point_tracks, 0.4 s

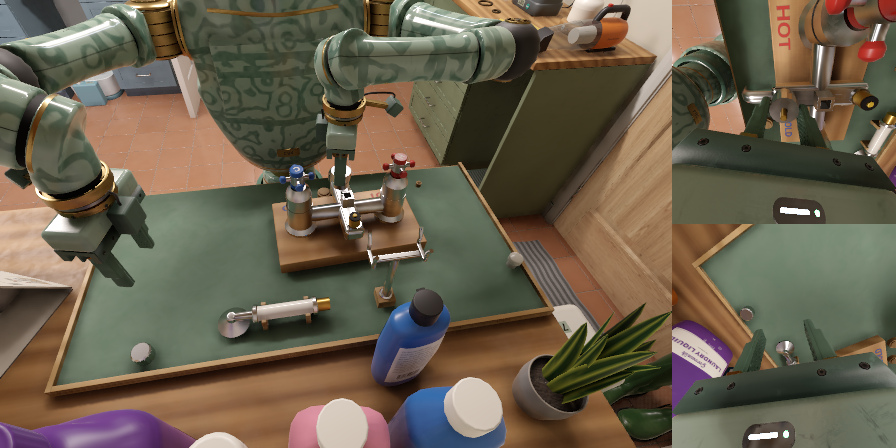R -282 49 476, -2 65 76, 7 -76 65, 54. L 9 -101 655, -3 64 77, -7 76 -64, 37. Base. Camera 1440, 3 -65 -76
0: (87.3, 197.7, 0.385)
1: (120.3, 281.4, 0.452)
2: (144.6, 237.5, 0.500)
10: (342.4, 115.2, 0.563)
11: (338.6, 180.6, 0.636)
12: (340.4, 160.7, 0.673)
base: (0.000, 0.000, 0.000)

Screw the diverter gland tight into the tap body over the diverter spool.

0: (87.4, 197.7, 0.385)
1: (120.3, 281.5, 0.452)
2: (144.6, 237.6, 0.500)
10: (342.0, 115.5, 0.563)
11: (335.5, 172.9, 0.651)
12: (343.5, 168.4, 0.659)
